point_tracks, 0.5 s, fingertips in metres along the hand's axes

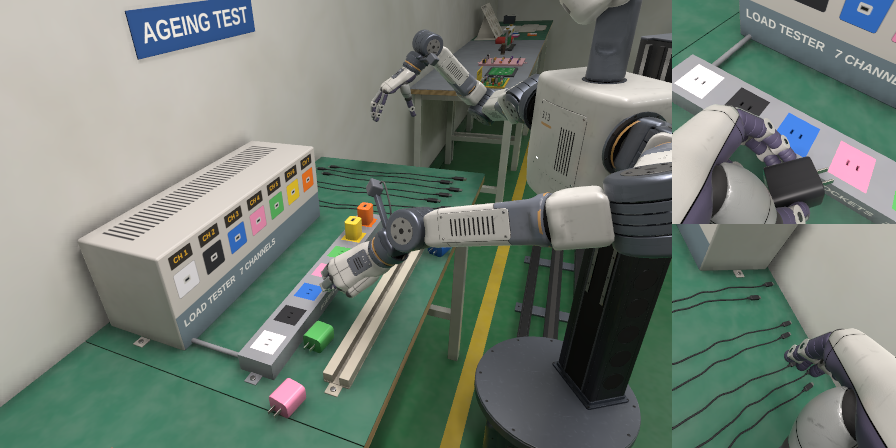R 180 -334 1395, 7 87 49, -99 14 -10, 96, tips 15 -12 123, 21 106 124, 4 106 125, -13 107 122, -28 104 102. L 19 101 899, -4 34 94, 91 -39 17, 34, tips 15 -23 124, 23 -72 125, 6 -72 125, -10 -42 56, -22 -42 51. Base. Camera 608, -7 -87 -49
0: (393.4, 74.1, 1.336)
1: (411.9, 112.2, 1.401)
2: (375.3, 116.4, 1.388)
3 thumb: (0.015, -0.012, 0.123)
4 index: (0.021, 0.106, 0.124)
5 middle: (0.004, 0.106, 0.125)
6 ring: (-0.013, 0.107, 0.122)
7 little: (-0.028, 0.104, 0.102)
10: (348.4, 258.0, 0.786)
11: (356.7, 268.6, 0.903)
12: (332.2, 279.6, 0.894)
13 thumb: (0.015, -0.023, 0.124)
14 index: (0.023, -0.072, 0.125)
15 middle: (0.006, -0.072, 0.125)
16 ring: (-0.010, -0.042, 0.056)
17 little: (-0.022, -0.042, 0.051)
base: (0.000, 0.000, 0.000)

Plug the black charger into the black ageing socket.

0: (393.5, 74.0, 1.336)
1: (412.0, 112.1, 1.401)
2: (375.3, 116.3, 1.389)
10: (343.5, 264.6, 0.769)
11: (345.4, 264.0, 0.890)
12: (331.3, 278.2, 0.883)
13 thumb: (0.018, -0.053, 0.113)
14 index: (0.022, -0.056, 0.121)
15 middle: (0.005, -0.057, 0.119)
16 ring: (-0.010, -0.043, 0.056)
17 little: (-0.021, -0.042, 0.051)
